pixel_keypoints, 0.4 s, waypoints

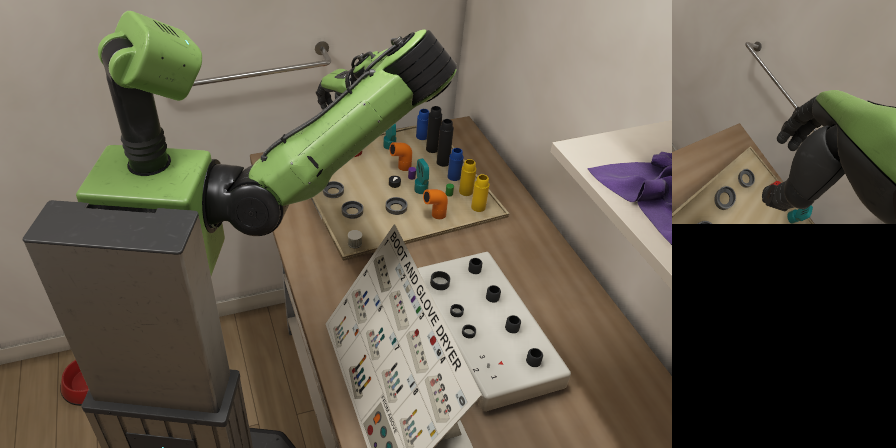R 0 -251 1534, 0 53 85, -62 -67 41, 52, tips 15 13 124, 24 80 125, 6 80 125, -10 40 66. Base. Camera 1187, -2 -75 -67

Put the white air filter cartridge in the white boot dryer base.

R499333544510400540489369541t500499500i500500500m500500500r500500499 B500500500
